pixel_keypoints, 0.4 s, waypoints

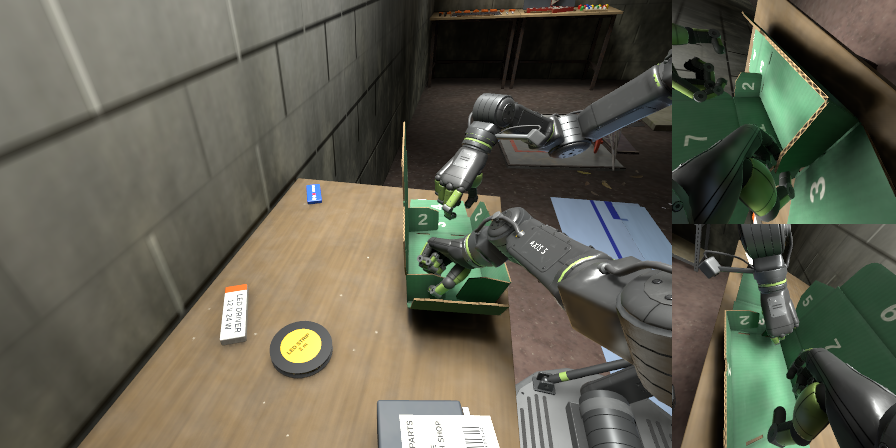R 267 -21 813, 6 83 56, -74 41 -53, 26, tips 16 18 106, 16 75 108, 6 44 74, -10 40 66, -21 39 59. L 175 126 726, -56 75 36, -2 42 -91, 0, tips 17 -35 107, 20 -49 106, 7 -46 64, -10 -43 56, -22 -42 51. Base. Camera 1356, -6 -82 -56

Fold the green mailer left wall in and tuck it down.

R637381509636457499615461515t500500500i500500500m500500500r500500500l501500499 L631530501590602501588593501t504475482i505521482m500500499r500501500l501501501 B500500500
